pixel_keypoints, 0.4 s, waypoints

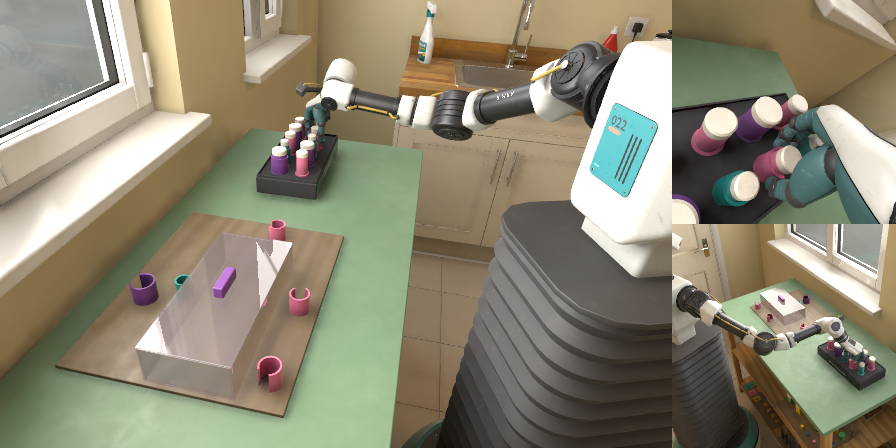R -60 -264 1342, -5 83 55, -47 -51 72, 34, tips 15 21 125, 25 69 126, 7 70 125, -10 43 56, -22 42 51. Base. Camera 616, 5 -83 -55

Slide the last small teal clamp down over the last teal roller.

R480289483484357480474345487t500496500i499508499m500507500r500498506l500499503 B500500500
